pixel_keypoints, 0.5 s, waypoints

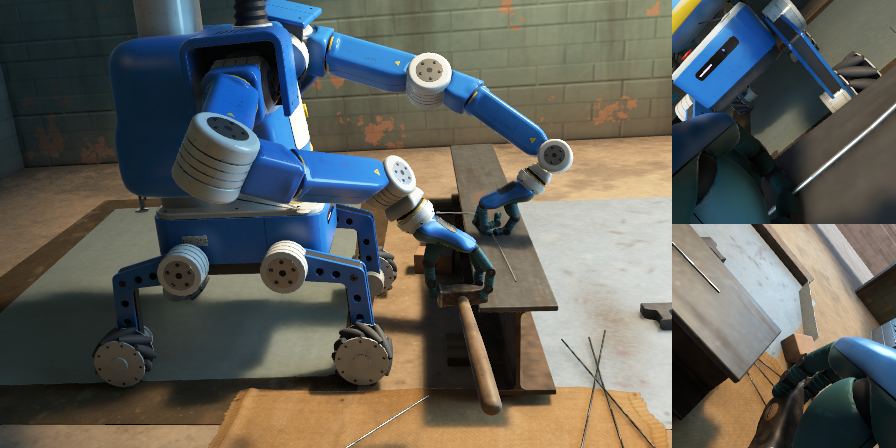R 202 112 1233, 7 97 25, 99 -5 -9, 58, tips 15 12 125, 25 80 125, 0 91 126. L 343 31 1600, -7 94 33, 100 5 5, 0, tips 18 -39 105, 19 -52 108, 6 -45 63. Base. Camera 784, -8 -94 -33

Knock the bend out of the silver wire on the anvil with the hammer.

R607502485590607483627605483t503532493i496482497m504484498 L661441500658519500649518500t501495497i501505497m500500500 B500500500
